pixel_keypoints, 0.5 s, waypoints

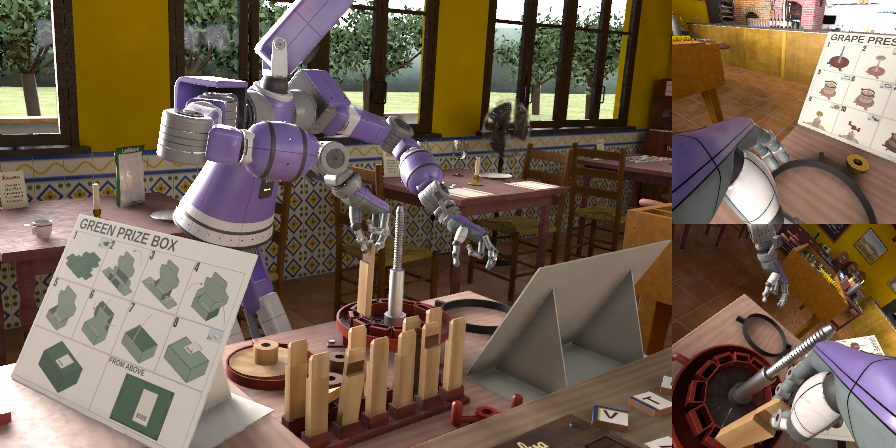R 72 49 1469, 4 99 10, 86 -8 51, 2, tips 15 38 124, 23 55 125, 6 55 125, -10 34 64. L 362 102 1793, -8 92 -38, -100 -5 8, 68, tips 15 -5 125, 24 -88 125, 6 -88 125, -10 -41 65. Base. Camera 616, 3 -98 -22

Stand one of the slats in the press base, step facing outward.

R529453506529536507534535505t506539477i495479490m499481488r501500500 L635494500617555500654558500t500500500i500500500m500499500r500500500 B500500500
